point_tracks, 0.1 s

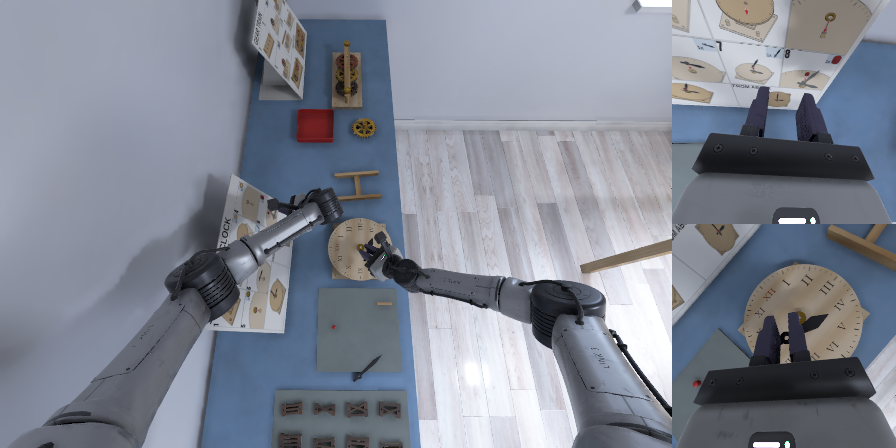R 95 87 889, -58 -29 76, 68 -69 26, 14. L -149 -15 834, -72 17 68, 12 -93 36, 36. Base. Head 0 69. Camera 984, 0 -36 -93
0: (394.4, 267.0, 0.797)
1: (362.2, 255.2, 0.884)
2: (369.4, 247.3, 0.893)
10: (310.7, 209.5, 0.752)
11: (285.1, 209.1, 0.844)
12: (281.5, 226.8, 0.824)
base: (0.000, 0.000, 0.000)
head: (0.001, 1.202)

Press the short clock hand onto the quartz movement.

0: (393.4, 253.0, 0.816)
1: (360.5, 246.4, 0.900)
2: (363.7, 241.2, 0.906)
10: (310.6, 209.6, 0.752)
11: (285.0, 209.2, 0.844)
12: (281.4, 227.0, 0.823)
